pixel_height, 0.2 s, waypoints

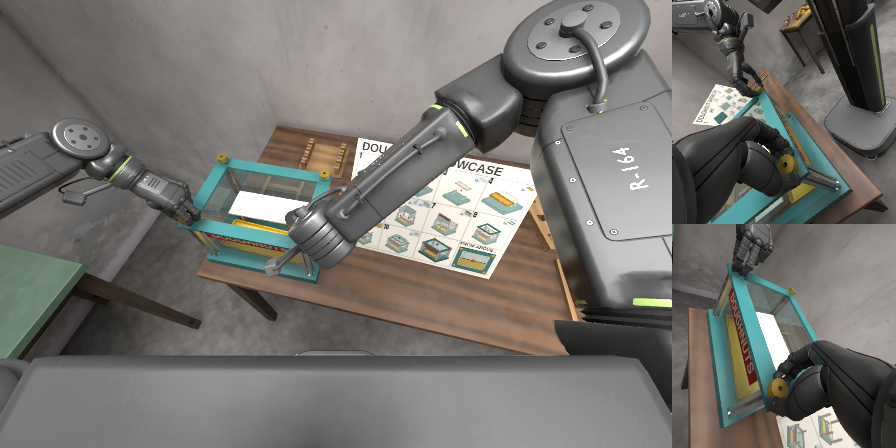R -69 459 239, 0 100 0, -44 0 90, 20, tips 13 21 105, 21 54 106, 6 55 106, -8 35 47, -18 35 43. L -331 461 296, 0 100 0, -98 0 21, 20, tips 12 -22 105, 21 -53 105, 5 -56 106, -8 -36 47, -18 -35 42. Base. Head 0 58. Camera 667, 0 85 52, 100 0 0

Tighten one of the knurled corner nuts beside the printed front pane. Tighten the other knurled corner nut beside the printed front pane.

R301241208500446500502t500499500i500502500m500502500r500499500l500500500 L183218206500443500502t500501500i500498500m500499500r500501501l500500500 B500500500
